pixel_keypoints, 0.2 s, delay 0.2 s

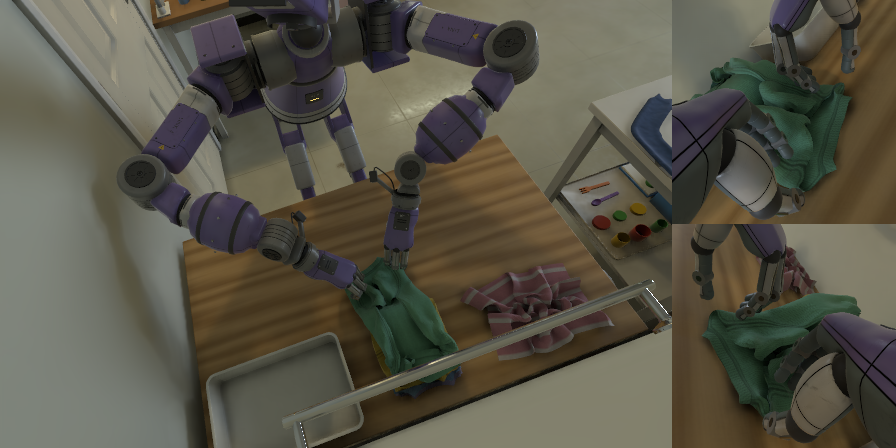R 27 140 879, 23 52 82, 91 17 -37, 32, tips 15 24 124, 21 70 126, 4 71 126, -12 71 122. L 140 74 906, 9 59 80, 23 -79 56, 32, tips 15 -24 124, 21 -70 126, 4 -70 125, -12 -71 122. Base. Camera 872, -11 -49 -86

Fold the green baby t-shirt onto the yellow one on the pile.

R499554504502583503519590506t500500500i500499500m500500500r500499500 L558501503557529505554560501t500499500i500501500m500501500r500500500 B500500500
